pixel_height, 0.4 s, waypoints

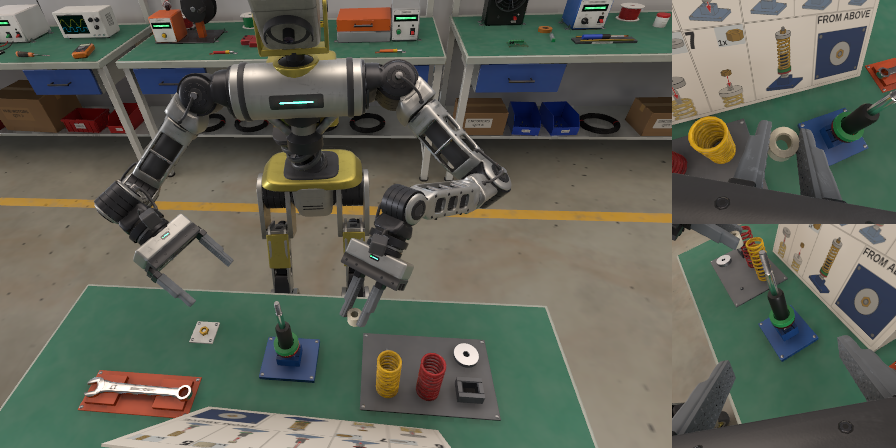R -264 554 468, 71 60 -37, -46 0 -89, 95. L 5 575 394, -44 69 -58, -80 0 60, 24. Base. Camera 740, -3 67 74, 100 5 0

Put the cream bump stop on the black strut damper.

R207278186 L273293220499518501476 B500500500
